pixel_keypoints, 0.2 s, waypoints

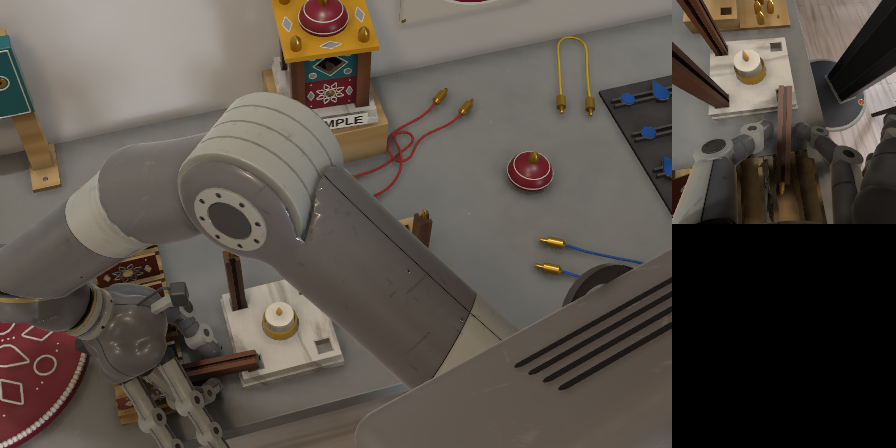R -160 175 1187, 60 42 68, 10 81 -58, 27, tips 0 -26 176, 30 125 157, 0 24 178, -30 125 157. Base. Camera 1931, 1 -57 -82

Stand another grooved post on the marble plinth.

R298661500370690498371731502t500505500i500500500m500495500r500500500 B500500500
